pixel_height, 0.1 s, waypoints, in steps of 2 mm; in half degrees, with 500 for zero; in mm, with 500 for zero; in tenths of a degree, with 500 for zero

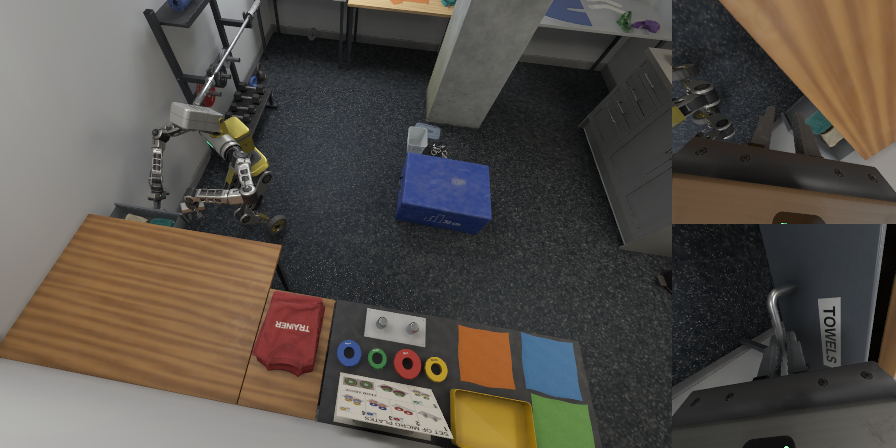R -1139 1655 1005, -12 67 -73, -11 -74 -66, 10. L -772 1439 835, -30 95 -6, -87 -30 -40, 26. Base. Camera 2361, 2 87 49, 100 -2 0

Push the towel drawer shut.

R153215352500501500491 L193216461500501500500 B500500500
